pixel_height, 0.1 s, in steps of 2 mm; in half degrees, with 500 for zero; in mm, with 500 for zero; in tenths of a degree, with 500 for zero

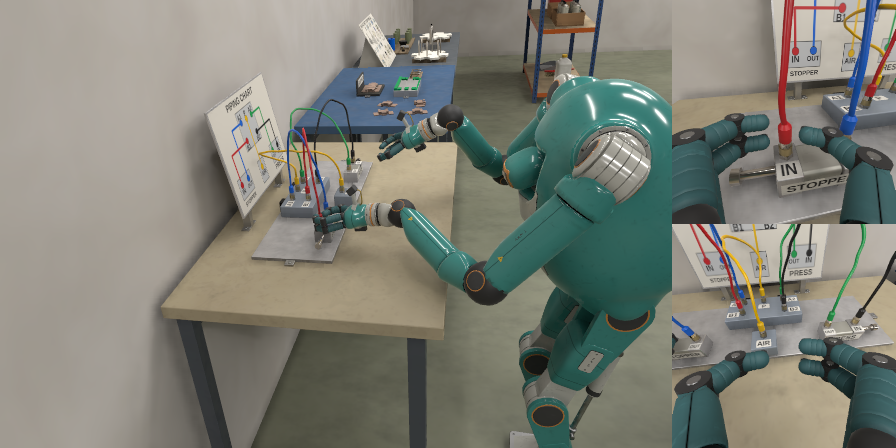R 82 601 1527, -83 49 26, 29 -1 96, 28, tips 0 -23 129, 12 22 131, -12 22 130. L -103 674 1290, -92 17 36, 37 8 92, 28, tips 0 23 129, 12 -22 130, -12 -22 131. Base. Camera 1604, -4 48 88, 100 8 0

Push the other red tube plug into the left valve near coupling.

R379153501500500500499t500500500i500500500m500501500 L318217464500500500501t500500500i500500500m500500500 B500500500
